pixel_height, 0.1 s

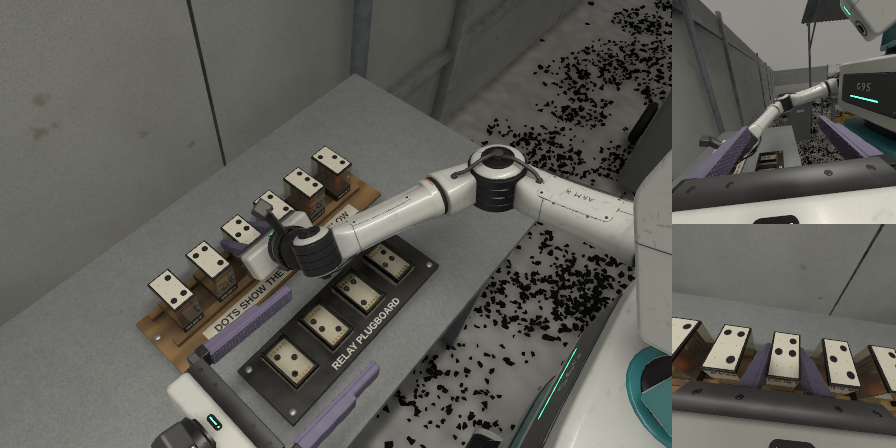R -163 804 544, -58 63 52, 67 0 74, 45. L -1 557 243, 69 7 72, 72 -5 -69, 128. Base. Camera 878, 2 81 58, 100 -2 0

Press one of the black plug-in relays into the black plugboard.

R238236075500500500489 B500500500
